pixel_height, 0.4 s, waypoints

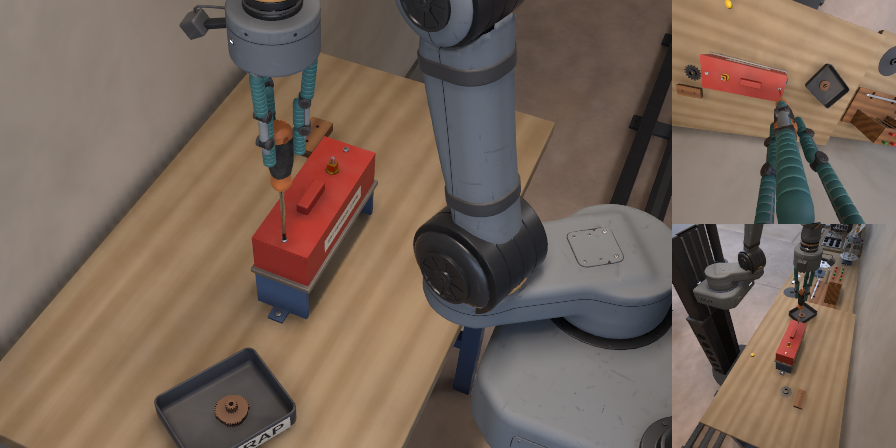R -65 748 807, -1 100 0, 51 0 -86, 31. Base. Camera 1059, 0 74 67, 100 0 0

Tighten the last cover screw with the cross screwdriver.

R277137320501495500489 B500500500
